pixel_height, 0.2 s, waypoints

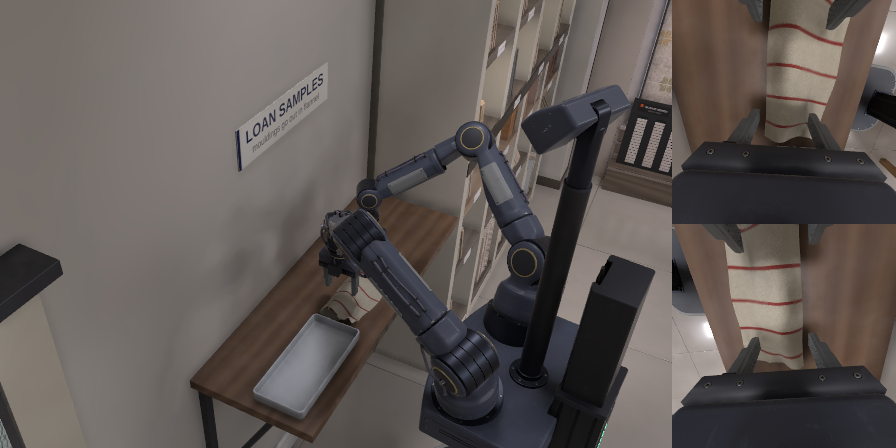R 99 1305 1578, -4 100 -7, -87 0 49, 70. L 39 1305 1471, 4 100 7, 88 0 -48, 70. Base. Camera 1373, 1 60 80, 100 -2 0

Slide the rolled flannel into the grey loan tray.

R360264049500500500500 L339289050500501500500 B500500500
